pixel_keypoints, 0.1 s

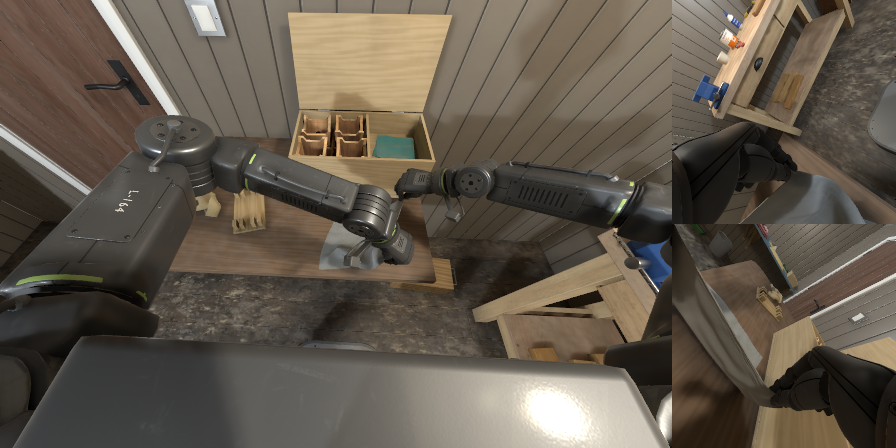R 185 -79 627, -5 21 98, -94 -35 3, 0, tips 14 35 106, 22 39 105, 6 40 106, -8 36 47, -18 35 43. L 121 80 526, -9 30 95, -93 -36 2, 0, tips 10 -37 105, 19 -41 105, 4 -43 107, -9 -36 47, -18 -35 43. Base. Head 3 57. Camera 612, 0 -54 -84

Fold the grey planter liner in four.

R583431502569459502562455502t501523491i495492497m497490494r500500499l501499501 L571534502546548501554552502t505479492i498511495m500512493r500500500l501501501 B500500500
